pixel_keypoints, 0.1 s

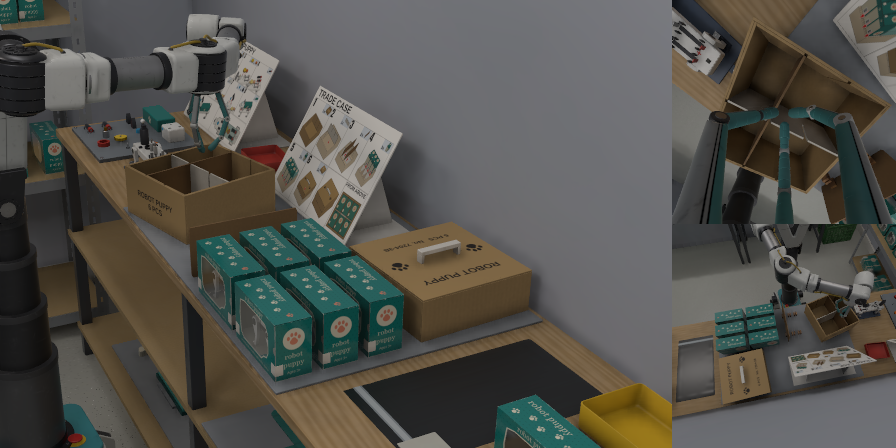R -326 -193 2553, -4 91 41, 65 34 -68, 16, tips 0 -16 199, 12 7 199, -11 7 199. Base. Camera 1044, 1 -91 -41

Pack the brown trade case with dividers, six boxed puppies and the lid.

R379311471375378473384386470t500498500i503502500m496502500 B500500500
